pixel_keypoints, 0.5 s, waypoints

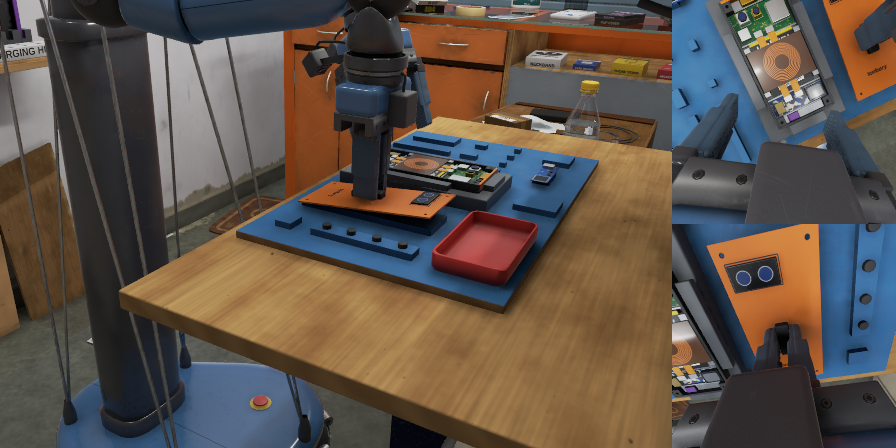R 40 -45 737, -2 91 40, -50 34 -80, 13. L 75 -139 860, 21 98 -3, -90 18 -39, 94. Base. Camera 296, 2 -91 -40

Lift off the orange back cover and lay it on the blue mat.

R536301505537448498528456512 L564210493529342510610338486 B500500500
